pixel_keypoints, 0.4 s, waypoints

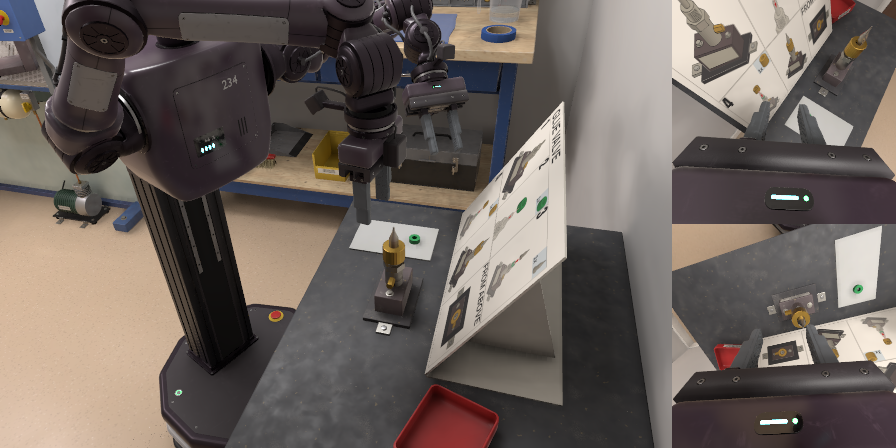R 55 -30 787, 7 80 60, 47 -55 69, 56. L 203 -144 990, 19 97 -14, -98 17 -11, 36. Base. Camera 670, -7 -80 -60

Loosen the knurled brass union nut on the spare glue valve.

R555379549547504546564462545 L594292500593386500622379500 B500500500
